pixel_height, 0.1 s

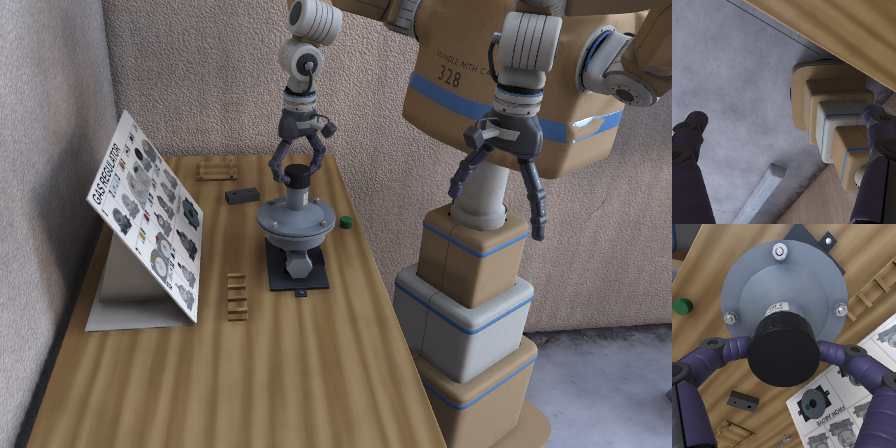R -48 513 1075, 0 100 1, -68 1 -73, 44, tips 0 -31 134, 0 30 133. L 249 393 756, 0 100 0, -63 0 78, 126, tips 0 75 146, 0 -74 147. Base. Camera 714, 3 49 87, 100 -5 0

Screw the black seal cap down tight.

R297176203500463500503t500497504i500502505 L494208320 B500500500
